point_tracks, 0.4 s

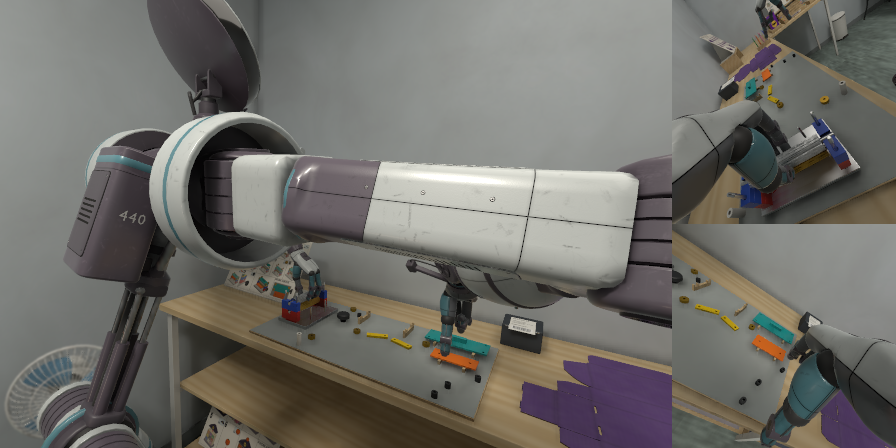R 284 272 819, -4 99 14, 56 -9 82, 84, tips 21 -14 152, 22 127 154, 8 54 93. L -117 270 1308, -4 99 15, -85 -11 52, 23, tips 21 -35 153, 30 -78 155, 6 -79 154. Camera 550, 4 -99 -14
0: (457.8, 287.8, 0.802)
1: (446.9, 344.0, 0.776)
2: (458.7, 328.2, 0.862)
3: (0.021, -0.014, 0.152)
4: (0.022, 0.127, 0.154)
5: (0.008, 0.054, 0.093)
10: (305.4, 262.9, 1.290)
11: (300.2, 291.9, 1.319)
12: (309.1, 294.3, 1.297)
13: (0.021, -0.035, 0.153)
14: (0.030, -0.078, 0.155)
15: (0.006, -0.079, 0.154)

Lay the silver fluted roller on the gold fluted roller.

0: (452.4, 289.1, 0.826)
1: (442.3, 342.4, 0.806)
2: (453.1, 329.5, 0.879)
3: (0.021, -0.001, 0.154)
4: (0.021, 0.120, 0.155)
10: (305.3, 262.9, 1.290)
11: (301.6, 292.3, 1.316)
12: (307.7, 293.9, 1.300)
13: (0.021, -0.037, 0.153)
14: (0.030, -0.077, 0.155)
15: (0.006, -0.078, 0.154)
